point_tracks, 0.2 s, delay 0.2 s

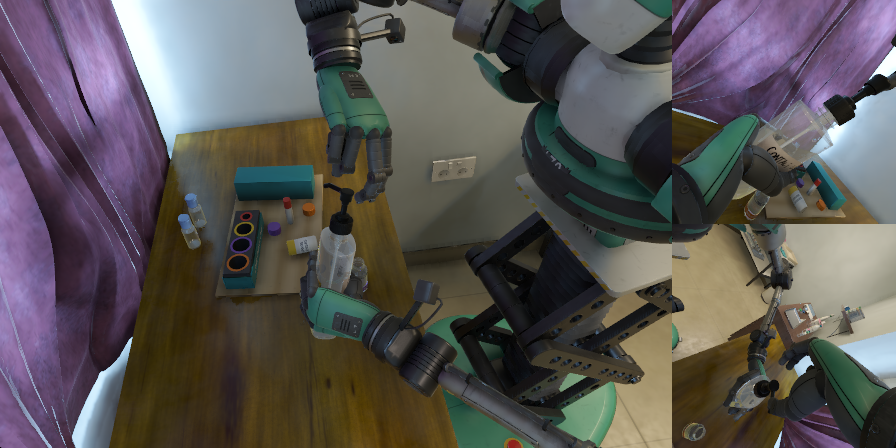R 21 -57 599, -17 84 52, 51 53 -68, 52, tips 15 13 124, 24 80 126, 7 80 125, -10 40 66, -21 39 60. L -24 63 720, -23 -54 81, 96 1 28, 13, tips 14 -23 123, 27 -58 128, 4 -43 124, -13 -48 123, -30 -62 110. Base. Camera 1508, -6 -70 -72
0: (370.9, 87.2, 0.536)
1: (336.9, 166.3, 0.624)
2: (366.6, 192.3, 0.574)
3: (0.015, 0.013, 0.124)
4: (0.024, 0.080, 0.126)
5: (0.007, 0.080, 0.125)
6: (-0.010, 0.040, 0.066)
7: (-0.021, 0.039, 0.060)
10: (338.0, 318.1, 0.622)
11: (330.0, 263.5, 0.724)
12: (309.5, 263.9, 0.715)
13: (0.014, -0.023, 0.123)
14: (0.027, -0.058, 0.128)
15: (0.004, -0.043, 0.124)
16: (-0.013, -0.048, 0.123)
17: (-0.030, -0.062, 0.110)
base: (0.000, 0.000, 0.000)

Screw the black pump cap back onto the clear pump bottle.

0: (372.5, 87.3, 0.537)
1: (324.3, 171.2, 0.603)
2: (378.4, 185.7, 0.597)
6: (-0.010, 0.040, 0.065)
7: (-0.021, 0.040, 0.060)
10: (326.3, 317.3, 0.619)
11: (331.1, 264.6, 0.723)
12: (318.4, 263.3, 0.721)
13: (0.015, -0.048, 0.117)
14: (0.019, -0.036, 0.119)
15: (0.005, -0.039, 0.121)
16: (-0.012, -0.046, 0.122)
17: (-0.029, -0.060, 0.109)
